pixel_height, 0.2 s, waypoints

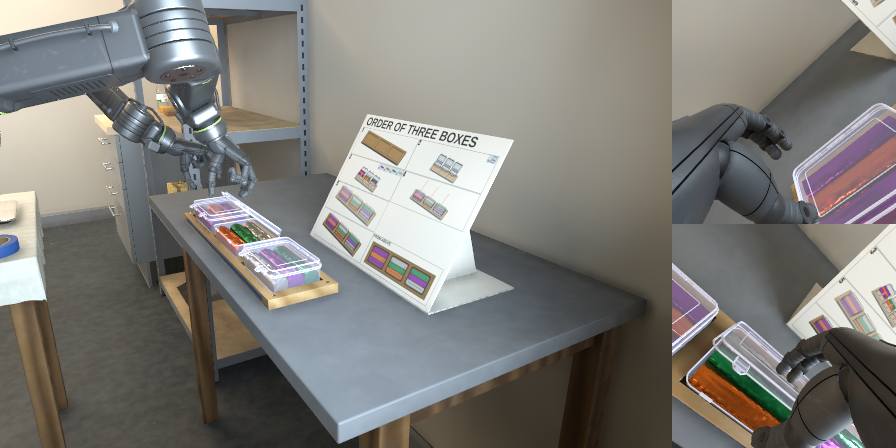R -218 259 981, -17 98 -10, 85 20 49, 50, tips 12 8 105, 19 71 106, 5 71 105, -9 34 55, -18 33 50. L -314 280 1176, 24 96 13, -83 28 -48, 50, tips 13 -8 105, 20 -71 105, 5 -71 105, -9 -34 55, -18 -32 50. Base. Camera 391, 0 32 95, 100 1 0

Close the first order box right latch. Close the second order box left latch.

R210208100499500501499t500500500i501500500m500500500r500500498l501500499 L204178111500500500501t500500500i500500500r500500500l500500500 B499500500
